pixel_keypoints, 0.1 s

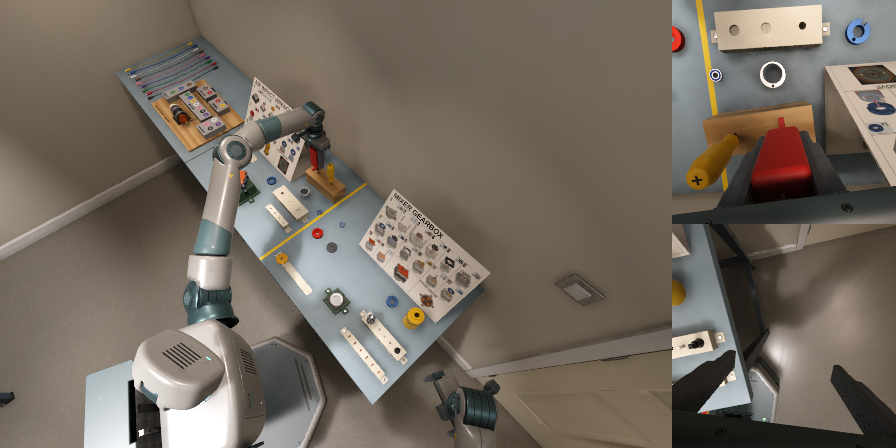R 294 511 868, 1 49 87, 34 82 -46, 128. L -82 -266 1331, 1 49 87, -71 -61 36, 42. Base. Camera 1173, -1 -49 -87

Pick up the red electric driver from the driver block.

R616769499590727499616812500 L477363464475391465483400468 B500500500
